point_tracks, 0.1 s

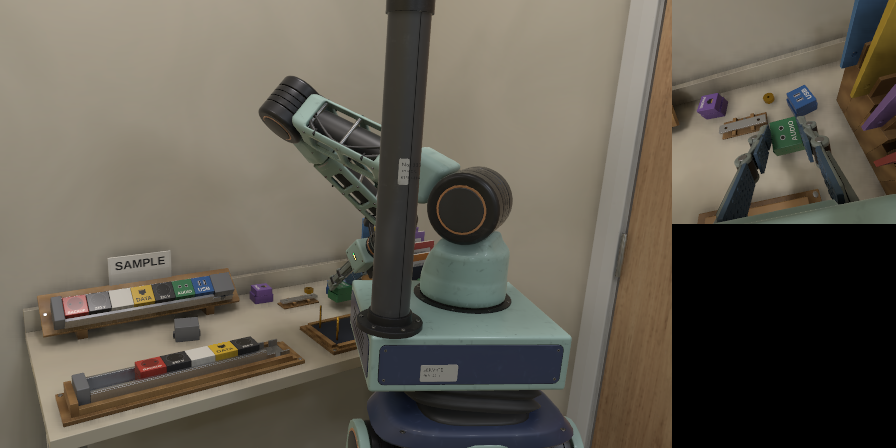R 17 143 1375, -43 49 76, 84 -10 53, 41. Base. Camera 1349, 4 -97 -23
0: (364.3, 259.1, 1.284)
1: (331.6, 282.0, 1.359)
2: (351.9, 278.2, 1.391)
base: (0.000, 0.000, 0.000)

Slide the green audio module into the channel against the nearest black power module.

0: (355.9, 242.0, 1.257)
1: (328.7, 267.2, 1.340)
2: (347.7, 265.1, 1.362)
